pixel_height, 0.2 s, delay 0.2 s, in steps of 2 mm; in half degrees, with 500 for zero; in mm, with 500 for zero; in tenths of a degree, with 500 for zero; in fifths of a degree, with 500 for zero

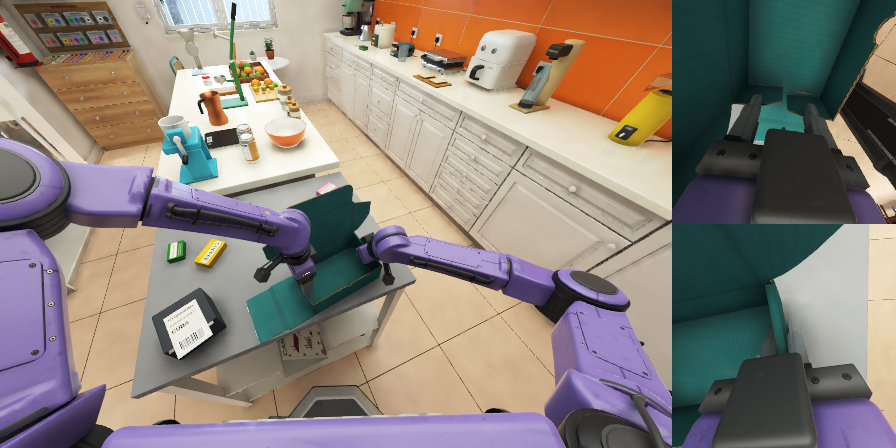R 84 610 415, -24 85 47, 87 -3 50, 14. L -92 556 290, 0 100 1, 52 0 -85, 62. Base. Head -2 49. Camera 1498, 0 75 66, 100 0 0

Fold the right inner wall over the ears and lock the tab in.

R360254436501502499495 L302281465499500500502 B500500500
